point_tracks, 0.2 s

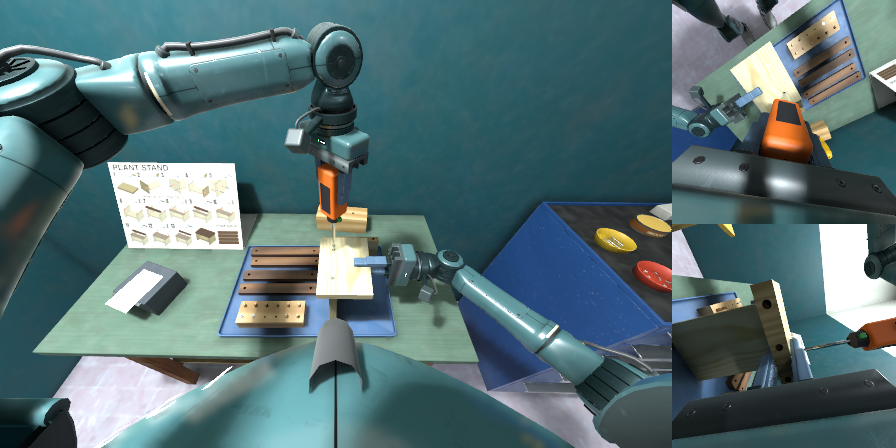R 54 99 531, -100 0 1, -1 -71 -71, 18. L -5 -62 427, 0 70 71, -71 -50 49, 42. Base. Head 0 45. Camera 644, 0 -71 -71
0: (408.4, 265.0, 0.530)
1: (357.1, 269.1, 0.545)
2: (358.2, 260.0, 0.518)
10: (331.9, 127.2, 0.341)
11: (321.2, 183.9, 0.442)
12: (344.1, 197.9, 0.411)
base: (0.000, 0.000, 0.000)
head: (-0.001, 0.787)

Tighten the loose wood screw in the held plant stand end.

0: (408.2, 265.4, 0.531)
1: (357.3, 268.2, 0.542)
2: (357.7, 263.3, 0.528)
10: (332.0, 131.4, 0.347)
11: (323.2, 187.5, 0.445)
12: (342.0, 199.3, 0.420)
